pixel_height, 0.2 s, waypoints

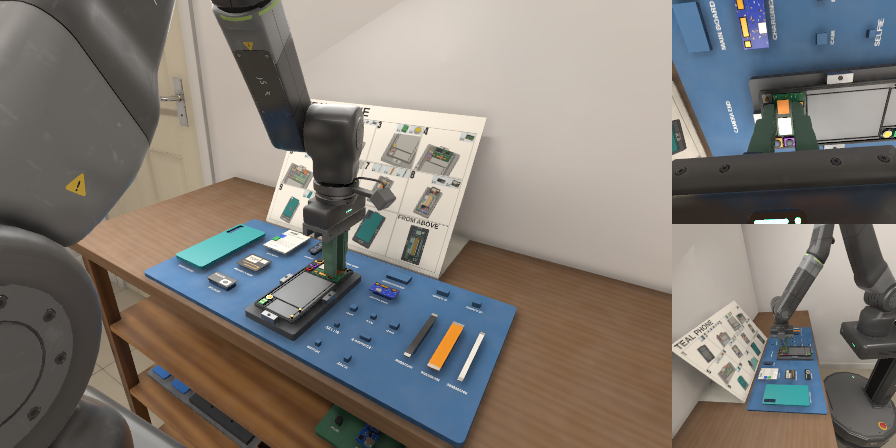R 2 340 552, 0 100 0, -57 0 -82, 16. Camera 384, 0 43 90, 100 -1 0

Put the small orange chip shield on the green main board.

R334263047500500500501
